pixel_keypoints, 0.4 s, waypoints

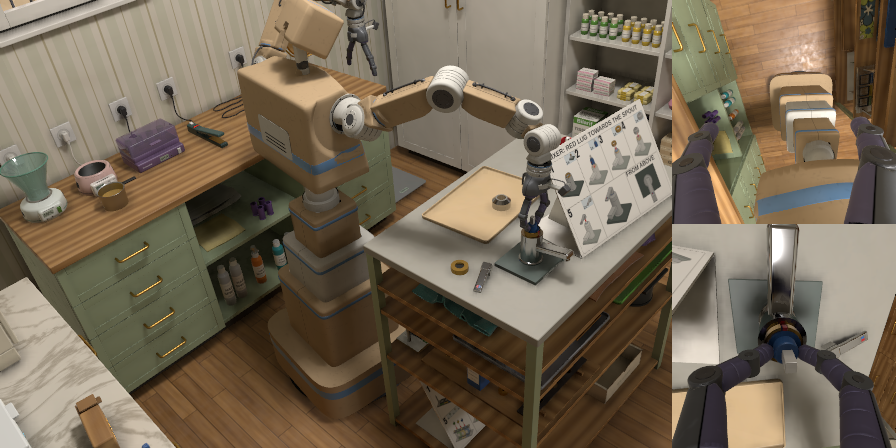R 513 -2 1694, 5 85 52, -75 38 -54, 22, tips 0 -18 144, 0 21 146. L 89 -549 2261, 14 80 58, 56 42 -71, 126, tips 0 75 146, 0 -74 147. Base. Camera 2035, -14 -80 -58

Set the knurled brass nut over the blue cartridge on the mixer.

R697422489701475496683493483t500478502i500518500 L520214500 B499500500
